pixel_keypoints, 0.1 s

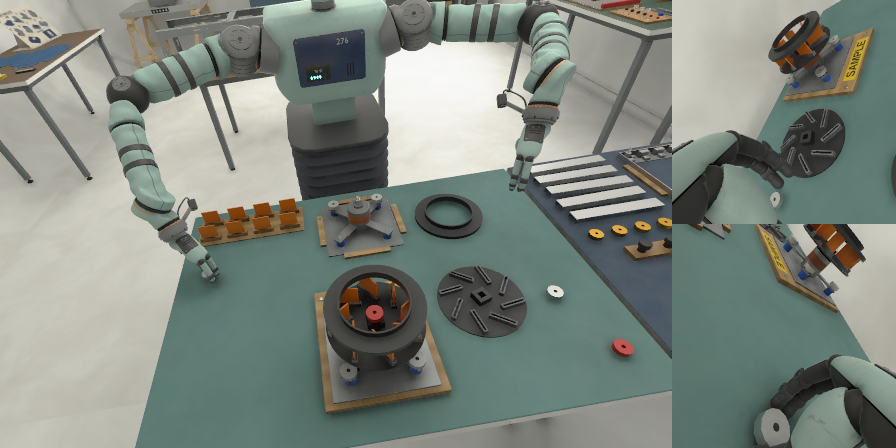R -311 117 854, 10 73 67, 72 41 -56, 33, tips 13 16 105, 20 60 105, 5 62 105. L 387 -98 749, 10 73 68, 39 -66 65, 48, tips 12 -9 104, 20 -69 105, 5 -69 106. Base. Camera 644, -10 -73 -67

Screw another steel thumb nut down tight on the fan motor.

R354518500368564498377577503t500504500i500495500m500496500 L694353500680416503678445497t500500500i500500500m500500500 B500500500
